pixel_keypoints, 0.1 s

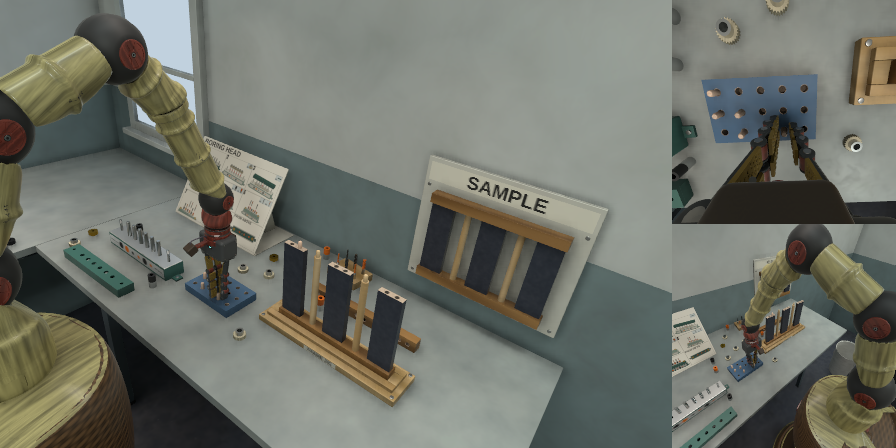R -313 180 1206, -9 87 48, 78 36 -51, 16. Base. Camera 812, 9 -87 -48

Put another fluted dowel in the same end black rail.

R383542500381594498387601502 B500500500
